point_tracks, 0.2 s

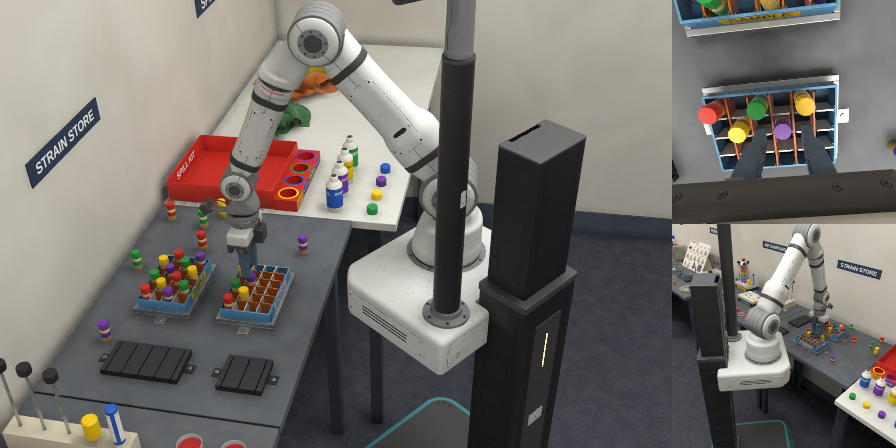R -194 94 1812, 4 82 57, 22 -56 80, 37. Base. Camera 1190, -4 -82 -57
0: (243.1, 220.8, 1.744)
1: (244.5, 272.6, 1.790)
2: (252.3, 257.4, 1.835)
base: (0.000, 0.000, 0.000)

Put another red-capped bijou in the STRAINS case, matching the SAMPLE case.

0: (236.5, 207.9, 1.745)
1: (238.0, 260.1, 1.791)
2: (246.0, 245.2, 1.836)
